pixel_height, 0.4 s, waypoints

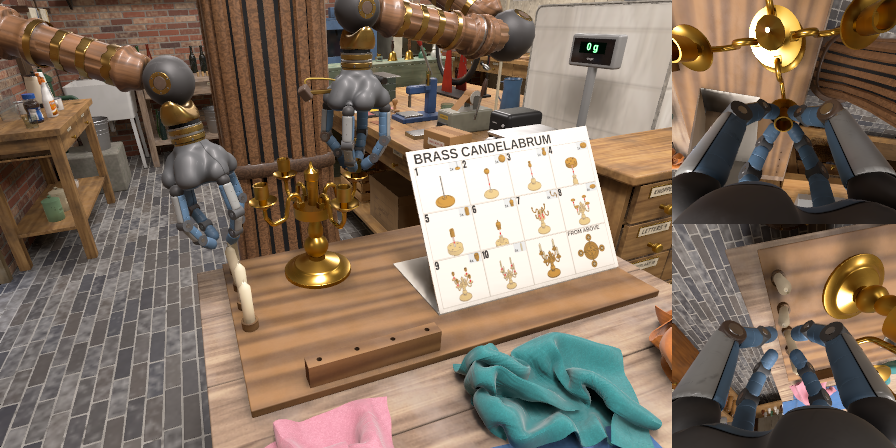R -233 368 725, 17 98 -7, 80 -18 -58, 33, tips 0 -27 179, 27 0 179, 0 26 179, -26 0 179. L 29 276 859, -3 100 -2, -96 -3 28, 22, tips 0 21 179, 22 0 179, 0 -20 179, -19 0 179. Base. Camera 515, -2 44 90, 100 4 0

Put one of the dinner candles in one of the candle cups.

R221233147500500500501t500500500i500500499m500501500r500500500 L355159239497575498485t500489494i482501490m500516491r517499490 B500500500
